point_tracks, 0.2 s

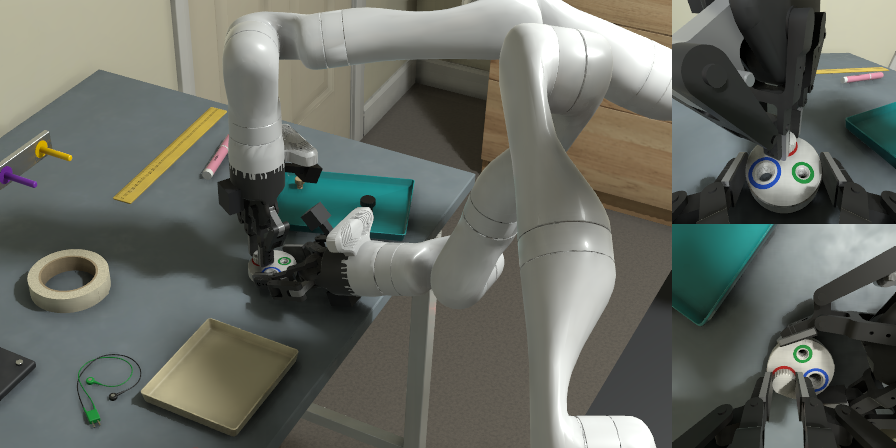R -107 30 1592, 0 80 59, 53 51 -68, 23. L -80 60 1593, -79 0 61, 53 -50 69, 69. Camera 1813, 0 -81 -59
0: (256.5, 174.2, 1.521)
1: (252.6, 236.5, 1.607)
2: (267.1, 252.2, 1.578)
10: (346.2, 266.9, 1.520)
11: (296.1, 248.8, 1.624)
12: (260.8, 281.8, 1.563)

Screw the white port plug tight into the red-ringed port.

0: (256.5, 174.1, 1.521)
1: (249.8, 233.9, 1.612)
2: (270.0, 254.8, 1.573)
10: (346.0, 267.1, 1.520)
11: (294.3, 250.6, 1.621)
12: (262.6, 280.4, 1.566)
